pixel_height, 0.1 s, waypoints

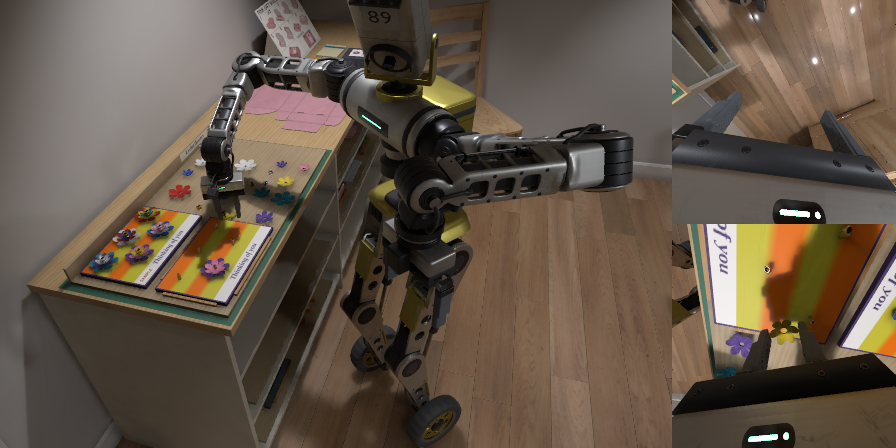R -338 875 1133, 0 100 0, -99 0 -16, 39. L 96 600 554, 0 100 0, 52 0 -86, 110. Base. Camera 949, -3 63 77, 100 4 0

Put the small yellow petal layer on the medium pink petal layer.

R217235074500494500499 L413293349 B500500500
